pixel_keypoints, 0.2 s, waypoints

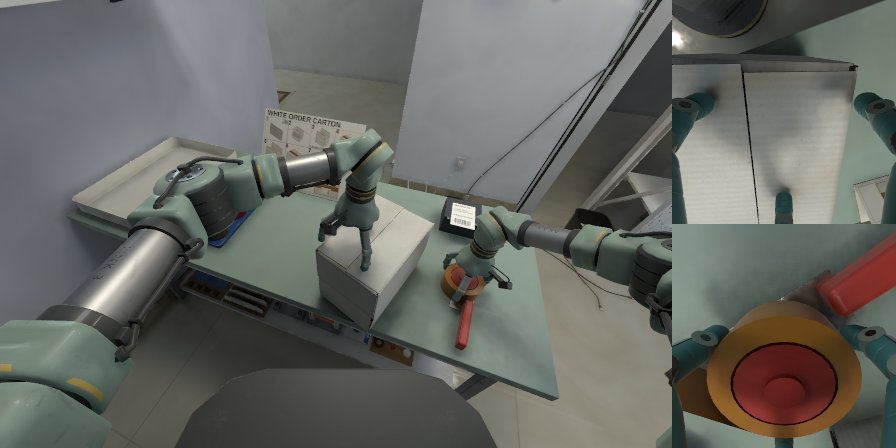R 367 170 778, 0 69 72, -100 -4 4, 102, tips 0 -59 147, 51 30 146, -51 30 147. L 38 43 641, -6 68 73, -98 -16 7, 129, tips 0 73 147, 63 -36 147, -63 -36 147. Base. Head 0 46. Camera 711, 0 -69 -72

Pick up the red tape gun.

R639548500642587501606584500t500536494i454473487m546474487 L521476509486521506542536511t500500500i501499500m501502501 B500500500 E501500
